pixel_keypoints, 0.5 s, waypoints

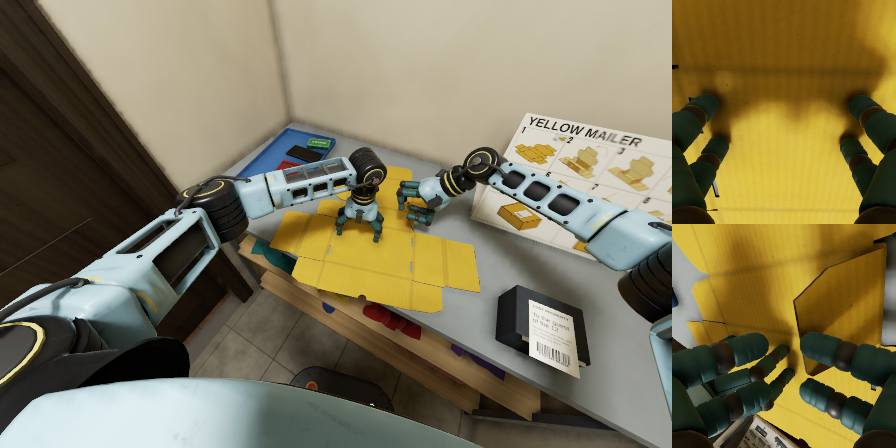R 186 -40 629, -57 36 74, 72 66 24, 18, tips 19 -17 109, 19 17 109, -19 18 110, -19 -16 109. L 65 18 650, 0 62 79, 97 18 -14, 90, tips 19 53 131, 19 -54 131, -19 -52 132, -19 53 131. Base. Head 14 52. Camera 1359, 0 -62 -79

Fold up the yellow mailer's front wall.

R643447297594484360606506320t500500500i500500500m500498499r500499500 L524468512539515510502505510t500500500i500500500m500495499r500500500 B500500500
